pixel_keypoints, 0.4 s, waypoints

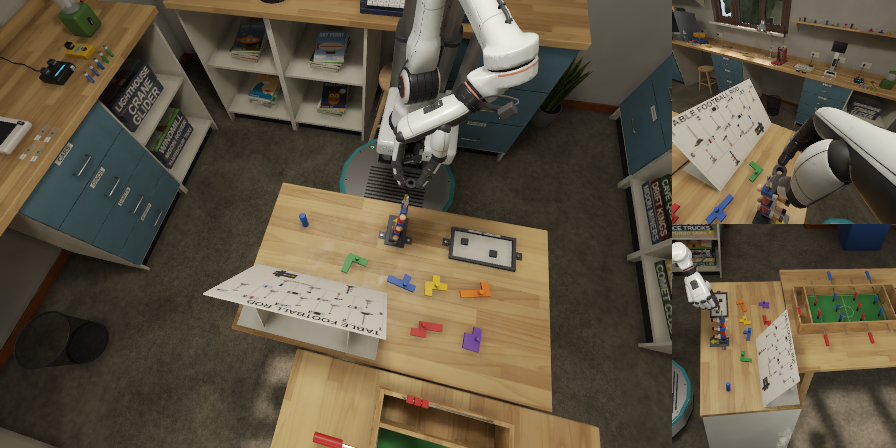R 177 -104 731, -3 77 64, -99 -11 9, 9, tips 22 45 177, 22 87 179, 9 64 90, -15 60 80, -32 60 73. Base. Camera 958, -6 -40 -91

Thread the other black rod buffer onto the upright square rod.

R583378507578448506570448505t501513496i502487496m500500500r500501499l501500499
